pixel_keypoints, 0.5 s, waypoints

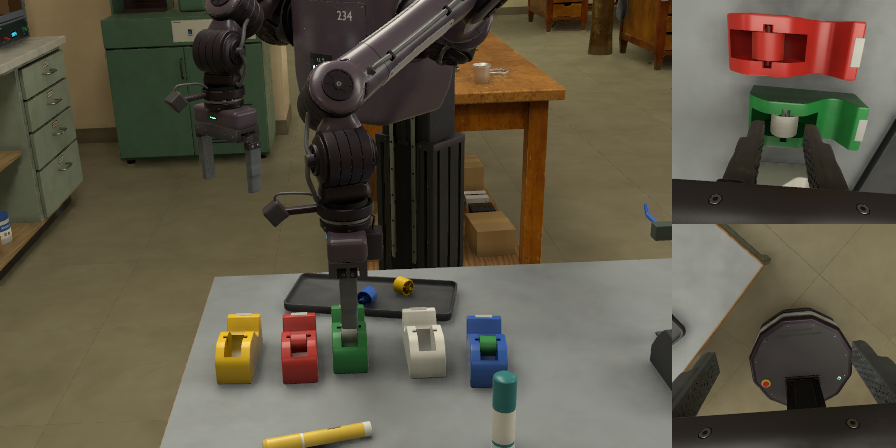R -174 -76 1365, 4 93 36, -71 -22 67, 110. L 17 113 1060, 4 93 36, -2 -36 93, 32. Camera 554, -4 -93 -35

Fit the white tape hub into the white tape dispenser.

R388324500420441500371419500 L508533511511646510512674510
